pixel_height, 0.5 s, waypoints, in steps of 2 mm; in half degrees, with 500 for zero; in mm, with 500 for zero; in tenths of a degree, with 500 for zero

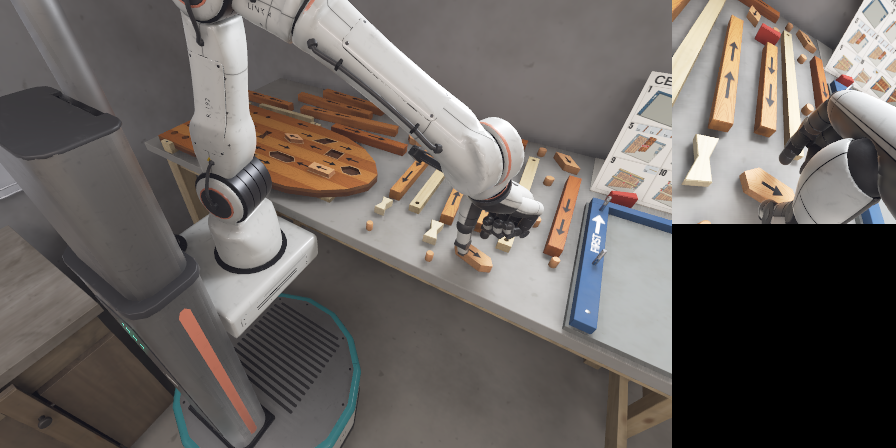R 283 491 473, 1 100 0, 80 -1 60, 30, tips 21 31 176, 22 103 178, 9 62 106, -14 57 94, -31 55 84. Base. Camera 1409, -1 69 73, 100 1 0

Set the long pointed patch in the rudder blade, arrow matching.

R474249445500501501488t500506500i500489499m500500500r500500500l500500500 B500500500
